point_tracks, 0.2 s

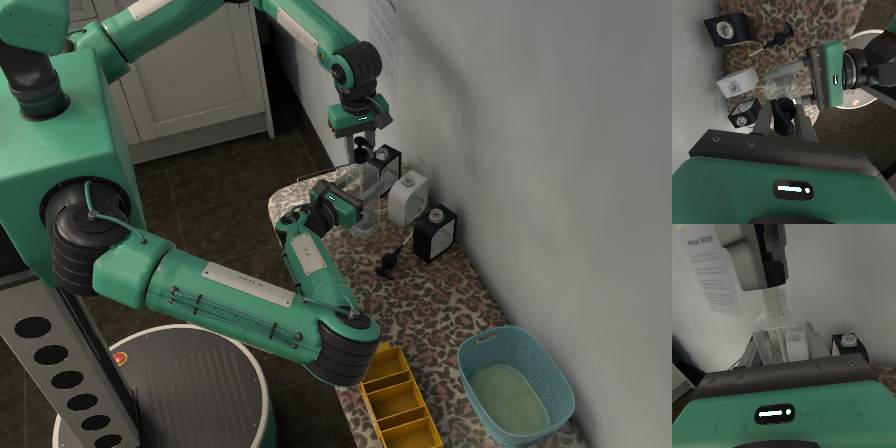R 67 -94 1423, 69 -55 47, 72 46 -52, 56. L 49 -142 1360, 6 69 72, -94 28 -19, 31. Base. Camera 1882, -6 -69 -72
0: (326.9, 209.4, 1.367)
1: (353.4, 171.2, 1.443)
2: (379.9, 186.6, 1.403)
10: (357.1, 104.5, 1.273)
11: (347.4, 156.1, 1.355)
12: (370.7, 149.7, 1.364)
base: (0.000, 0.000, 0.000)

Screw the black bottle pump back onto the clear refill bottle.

0: (326.8, 209.3, 1.367)
1: (354.3, 171.7, 1.441)
2: (378.7, 185.8, 1.405)
10: (357.4, 105.1, 1.273)
11: (354.7, 154.7, 1.358)
12: (363.9, 152.2, 1.362)
